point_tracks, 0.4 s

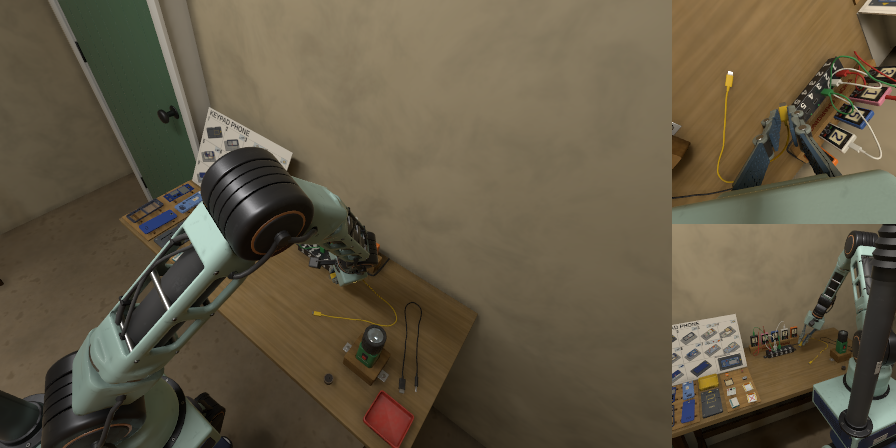R 0 144 911, -18 32 93, -31 -91 25, 15. Base. Camera 867, 7 -68 -73
0: (343.7, 265.0, 0.800)
1: (337.0, 279.1, 0.907)
2: (333.1, 267.5, 0.916)
base: (0.000, 0.000, 0.000)

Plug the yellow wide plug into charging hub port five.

0: (327.4, 256.0, 0.822)
1: (339.6, 261.5, 0.934)
2: (335.0, 256.7, 0.940)
